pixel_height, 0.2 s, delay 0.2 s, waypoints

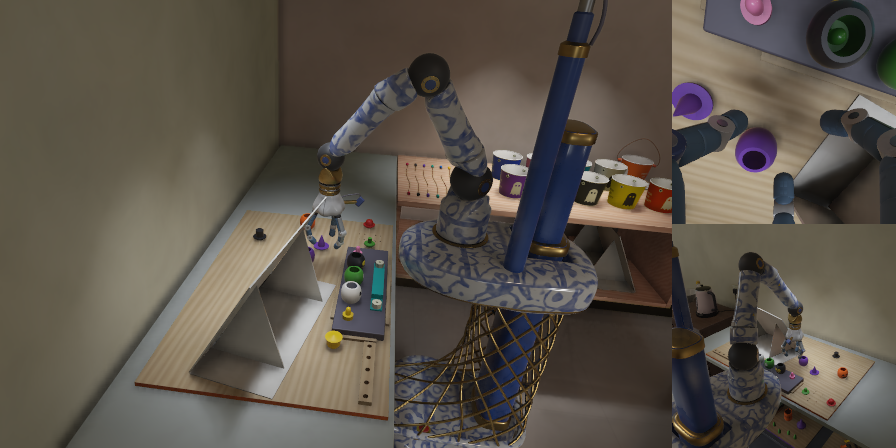R 13 676 1176, 1 100 -1, -32 0 -95, 63, tips 0 -40 147, 34 20 147, -35 20 147. Base. Camera 787, 3 47 88, 100 -6 0

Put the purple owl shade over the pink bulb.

R306239092501485501501t500500500i500500500m500500500 B500500500
